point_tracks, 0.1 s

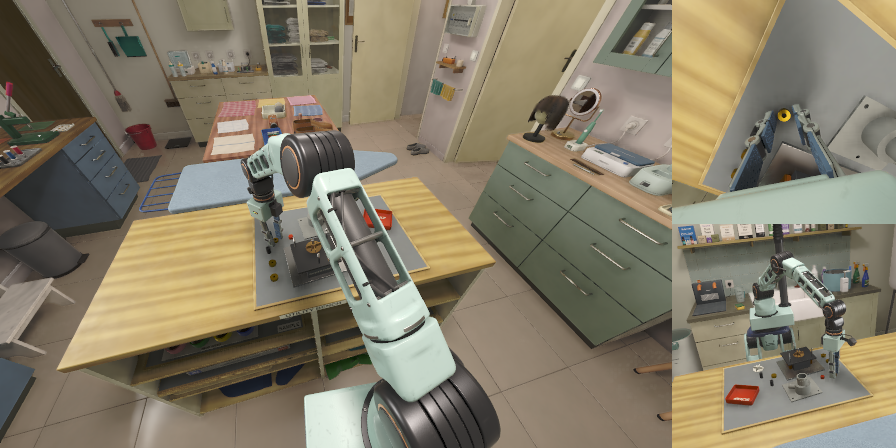R -219 47 844, 0 72 69, 49 -60 63, 32. Base. Camera 649, 0 -72 -69
0: (267.3, 210.8, 0.761)
1: (269.0, 240.9, 0.827)
2: (278.5, 231.7, 0.860)
base: (0.000, 0.000, 0.000)

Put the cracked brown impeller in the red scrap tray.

0: (266.2, 206.8, 0.749)
1: (268.0, 237.6, 0.816)
2: (277.7, 228.4, 0.849)
